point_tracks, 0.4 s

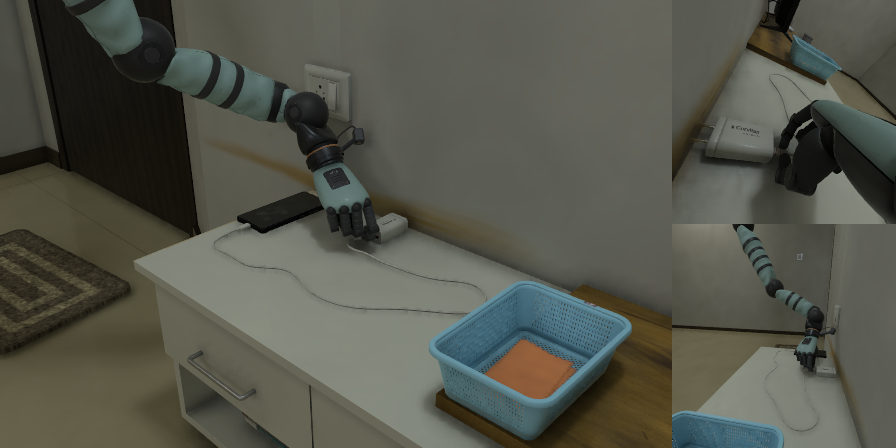R 43 28 1220, 17 89 42, 39 33 -86, 0, tips 14 35 108, 21 54 109, 5 45 63, -12 43 56, -28 40 51. Base. Camera 568, -2 -90 -44
0: (348.4, 174.8, 1.169)
1: (357.5, 237.2, 1.228)
2: (362.4, 241.4, 1.211)
3: (0.014, 0.035, 0.108)
4: (0.021, 0.054, 0.109)
5: (0.005, 0.045, 0.063)
6: (-0.012, 0.043, 0.056)
7: (-0.028, 0.040, 0.051)
base: (0.000, 0.000, 0.000)

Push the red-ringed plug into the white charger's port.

0: (350.7, 173.1, 1.173)
1: (359.8, 235.5, 1.232)
2: (364.5, 239.6, 1.214)
3: (0.018, 0.045, 0.105)
4: (0.020, 0.041, 0.100)
7: (-0.027, 0.040, 0.051)
